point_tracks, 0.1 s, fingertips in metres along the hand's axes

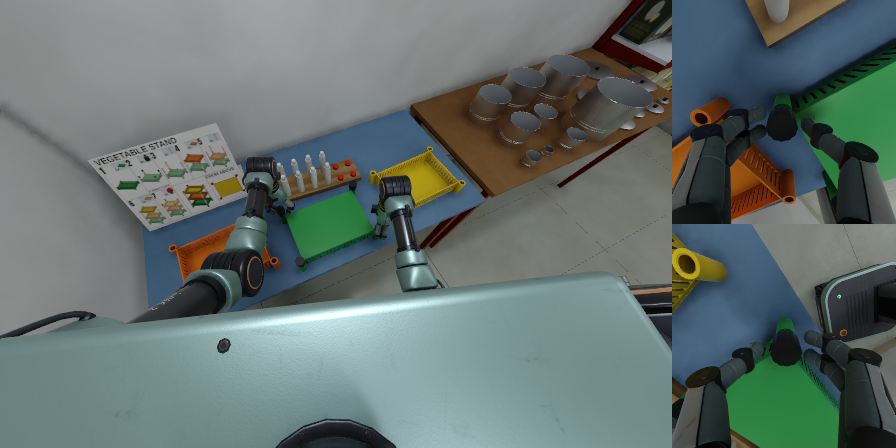R 158 10 818, 0 45 89, -15 88 -45, 44, tips 0 -31 145, 12 30 147, -12 30 146. L -210 -52 848, 0 45 89, 99 14 -7, 38, tips 0 28 146, 12 -27 147, -12 -27 147. Base. Camera 827, 0 -45 -89
0: (385.1, 209.1, 0.711)
1: (378.9, 218.1, 0.832)
2: (377.8, 233.7, 0.803)
3 thumb: (0.000, -0.031, 0.145)
4 index: (0.012, 0.030, 0.147)
5 middle: (-0.012, 0.030, 0.146)
10: (271.4, 191.0, 0.741)
11: (287.0, 210.4, 0.846)
12: (272.2, 208.3, 0.851)
13 thumb: (0.000, 0.028, 0.146)
14 index: (0.012, -0.027, 0.147)
15 middle: (-0.012, -0.027, 0.147)
base: (0.000, 0.000, 0.000)

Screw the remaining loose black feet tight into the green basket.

0: (385.1, 209.1, 0.710)
1: (379.0, 218.2, 0.832)
2: (377.8, 233.7, 0.803)
4 index: (0.012, 0.030, 0.146)
10: (271.4, 190.7, 0.742)
11: (287.1, 207.2, 0.853)
12: (271.9, 210.9, 0.846)
